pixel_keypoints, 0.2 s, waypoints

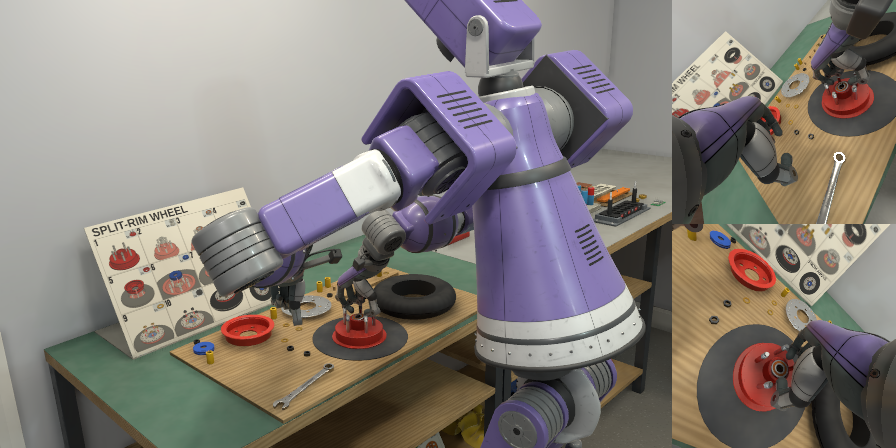R 53 199 1489, 21 94 26, -68 -5 73, 20, tips 16 22 106, 17 72 107, 6 43 71, -10 40 64. L -82 185 1341, 5 95 31, 24 29 -93, 19, tips 17 -23 107, 17 -70 108, 6 -44 75, -10 -41 66. Base. Camera 709, -5 -95 -31

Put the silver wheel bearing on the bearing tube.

R512554498531632497516628500t501500501i500501500m500501503r500501501 L453554500459645502455635498t500500500i500500500m500500500r500500500 B500500500
